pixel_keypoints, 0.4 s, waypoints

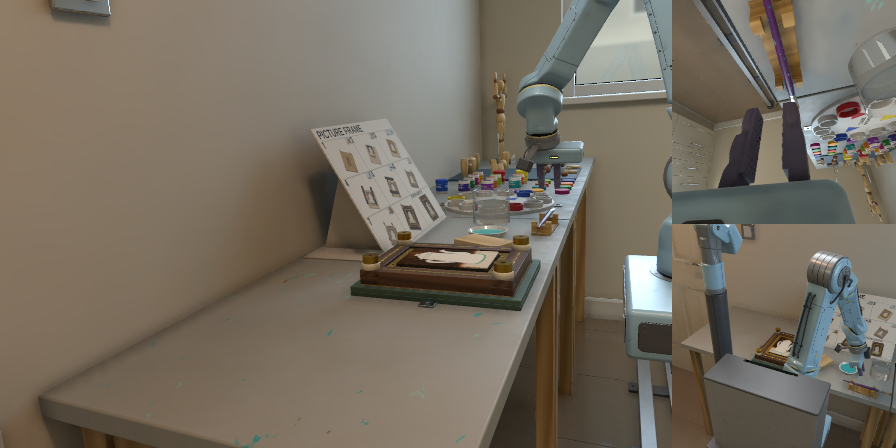R 453 -91 1219, 22 85 47, -87 -4 50, 20. Base. Camera 304, -7 -98 -20

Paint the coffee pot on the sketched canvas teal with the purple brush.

R699406519713469532695468532 B500500500
